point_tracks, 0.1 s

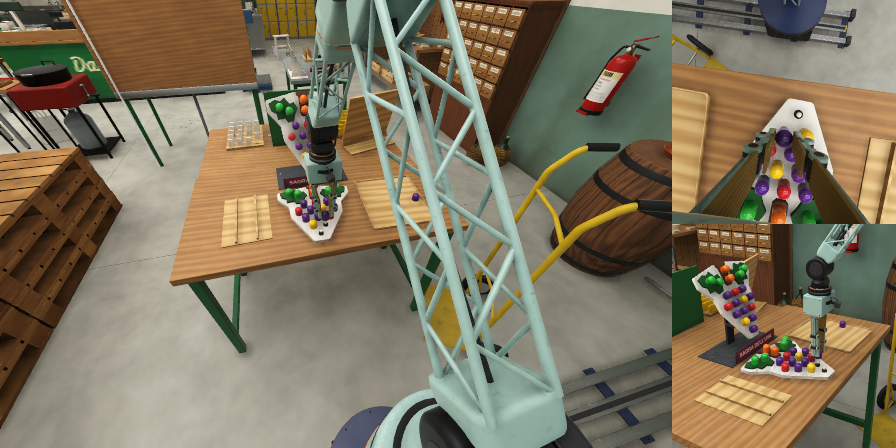R -43 -53 1014, 0 71 70, -97 17 -16, 33. Camera 1591, 0 -71 -70
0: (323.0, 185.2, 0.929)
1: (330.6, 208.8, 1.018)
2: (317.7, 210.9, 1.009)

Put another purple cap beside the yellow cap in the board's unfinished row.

0: (323.3, 186.4, 0.933)
1: (326.7, 210.4, 1.019)
2: (321.8, 211.2, 1.016)
